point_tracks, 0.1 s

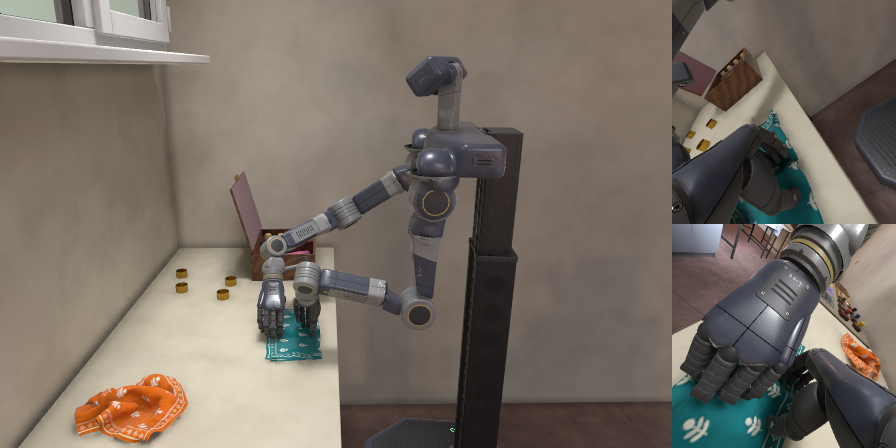R -167 304 1491, -1 96 28, 6 28 -96, 52, tips 15 10 125, 21 76 126, 4 79 126, -12 76 122, -28 72 109. L -67 303 1499, 0 95 30, 6 30 -95, 42, tips 14 -16 124, 21 -73 125, 4 -73 125, -13 -70 122, -27 -76 109. Base. Camera 1542, 0 -96 -29
0: (276.3, 289.8, 1.458)
1: (277.9, 322.3, 1.526)
2: (276.7, 334.1, 1.457)
3: (0.015, 0.010, 0.125)
4: (0.021, 0.076, 0.126)
5: (0.004, 0.079, 0.126)
6: (-0.012, 0.076, 0.122)
7: (-0.028, 0.072, 0.109)
10: (311.4, 289.4, 1.463)
11: (312.0, 332.5, 1.469)
12: (311.6, 322.0, 1.528)
13: (0.014, -0.016, 0.124)
14: (0.021, -0.073, 0.125)
15: (0.004, -0.073, 0.125)
16: (-0.013, -0.070, 0.122)
17: (-0.027, -0.076, 0.109)
base: (0.000, 0.000, 0.000)

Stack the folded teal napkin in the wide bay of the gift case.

0: (276.3, 290.9, 1.460)
1: (277.9, 324.1, 1.523)
2: (276.9, 334.4, 1.464)
3: (0.015, 0.015, 0.125)
4: (0.021, 0.071, 0.126)
5: (0.004, 0.073, 0.126)
6: (-0.012, 0.071, 0.122)
7: (-0.028, 0.068, 0.109)
10: (311.3, 290.2, 1.463)
11: (312.0, 331.7, 1.479)
12: (311.7, 324.3, 1.520)
13: (0.015, -0.021, 0.124)
14: (0.021, -0.069, 0.125)
15: (0.004, -0.069, 0.125)
16: (-0.013, -0.064, 0.122)
17: (-0.027, -0.072, 0.109)
